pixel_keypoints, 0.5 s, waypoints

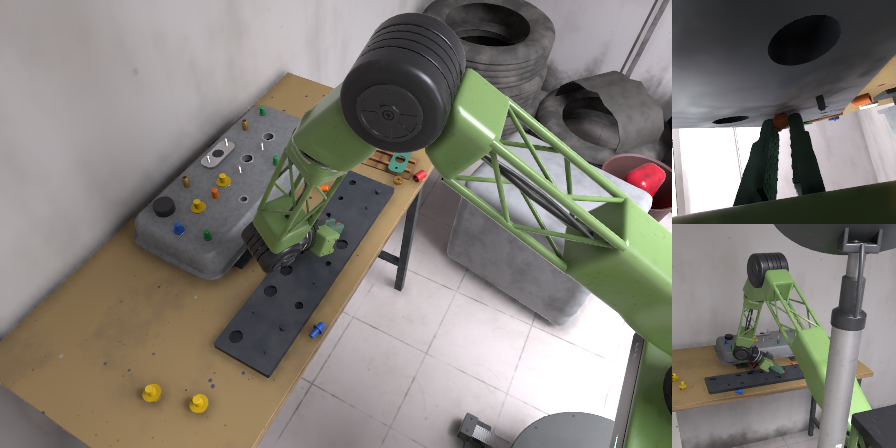R 4 3 1172, 52 -13 84, -77 -49 40, 13. Camera 933, 0 -63 -77

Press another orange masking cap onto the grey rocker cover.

R453460480491477479485471477
